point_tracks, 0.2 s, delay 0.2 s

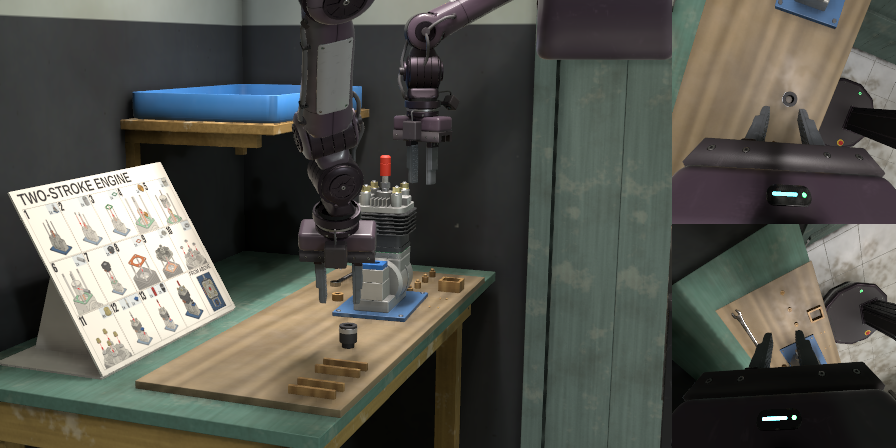R 170 -92 1988, 0 98 17, 76 11 -65, 32. L 6 106 1531, 3 84 53, 100 2 -9, 40. Base. Camera 475, 0 -98 -17
0: (421.6, 115.6, 1.967)
1: (410.4, 175.5, 2.004)
2: (431.7, 177.6, 1.971)
10: (336.4, 226.5, 1.467)
11: (358.7, 293.5, 1.528)
12: (319.3, 292.4, 1.534)
base: (0.000, 0.000, 0.000)

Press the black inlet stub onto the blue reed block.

0: (423.5, 132.0, 2.020)
1: (425.0, 186.3, 2.080)
2: (443.0, 189.1, 2.041)
10: (342.6, 246.3, 1.481)
11: (365.3, 310.8, 1.545)
12: (326.4, 309.3, 1.552)
